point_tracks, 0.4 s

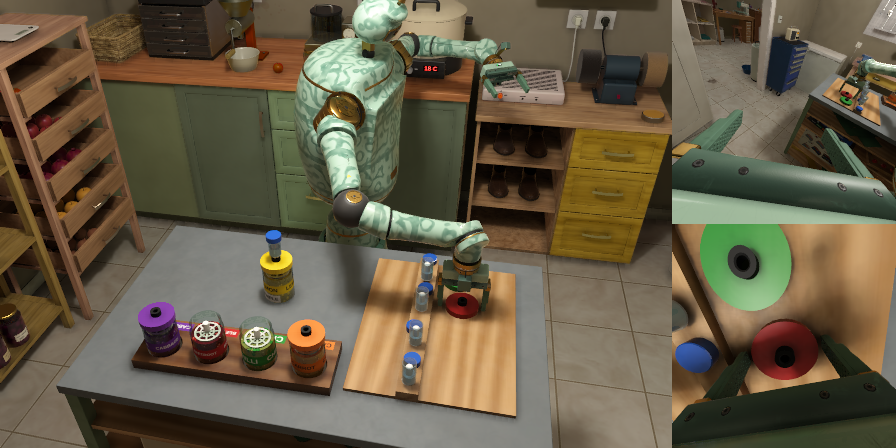R 324 204 1595, 3 82 58, 98 10 -19, 98. L 588 -447 2084, 28 79 -54, -96 19 -23, 110. Base. Camera 1125, -3 -82 -58
0: (465.1, 265.9, 1.526)
1: (437.7, 299.2, 1.607)
2: (484.2, 304.8, 1.584)
10: (494.4, 66.9, 2.149)
11: (492.2, 92.9, 2.069)
12: (526.6, 87.6, 2.099)
base: (0.000, 0.000, 0.000)

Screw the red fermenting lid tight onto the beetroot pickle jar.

0: (465.3, 266.2, 1.526)
1: (442.9, 300.1, 1.604)
2: (479.4, 304.5, 1.587)
10: (494.4, 66.9, 2.149)
11: (492.3, 92.9, 2.069)
12: (526.7, 87.6, 2.099)
